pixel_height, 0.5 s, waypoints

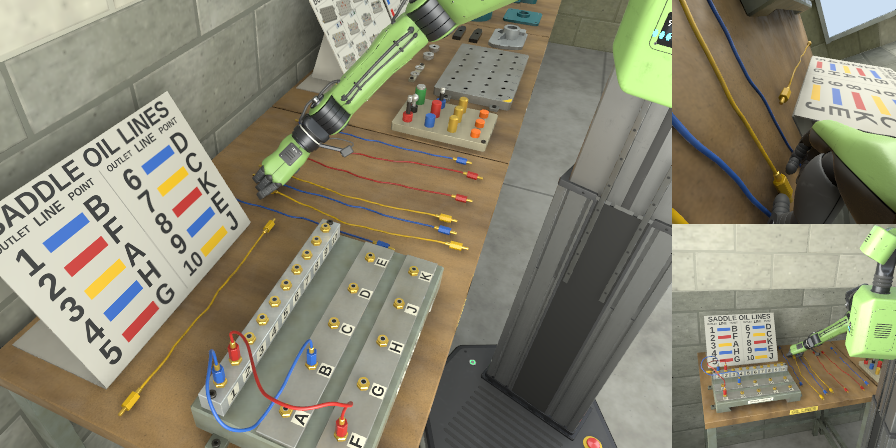R -136 702 923, -50 82 27, -48 0 -87, 14, tips 17 26 106, 17 68 107, 6 43 74, -10 40 66. Base. Camera 706, 2 65 76, 100 -3 0

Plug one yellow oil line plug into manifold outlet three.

R266191000500500501497t500504500i500496501m500500500r500500500 B500500500
